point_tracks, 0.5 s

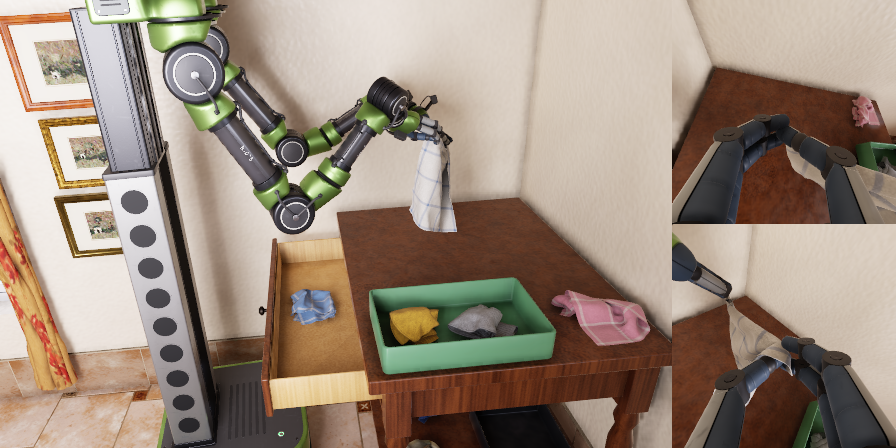R 262 -231 1342, 82 23 53, 56 -12 -82, 0, tips 0 -4 145, 12 6 148, -12 0 146. L 339 -252 1550, 79 59 20, 4 26 -96, 0, tips 0 1 140, 12 -3 143, -12 -6 145. Base. Camera 1542, -5 -90 -43
0: (399.8, 120.7, 1.279)
1: (430.9, 137.1, 1.351)
2: (436.4, 135.1, 1.334)
3: (0.000, -0.004, 0.145)
4: (0.012, 0.006, 0.148)
5: (-0.012, 0.000, 0.146)
10: (416.2, 116.3, 1.526)
11: (446.5, 141.2, 1.540)
12: (444.8, 140.5, 1.559)
13: (0.000, 0.001, 0.140)
14: (0.012, -0.003, 0.143)
15: (-0.012, -0.006, 0.145)
base: (0.000, 0.000, 0.000)

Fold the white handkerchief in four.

3: (0.000, 0.027, 0.124)
4: (0.012, -0.022, 0.132)
5: (-0.012, -0.022, 0.132)
10: (416.1, 116.3, 1.526)
11: (447.1, 141.5, 1.533)
12: (444.2, 140.3, 1.566)
13: (0.000, 0.017, 0.146)
14: (0.012, -0.015, 0.146)
15: (-0.012, -0.015, 0.147)
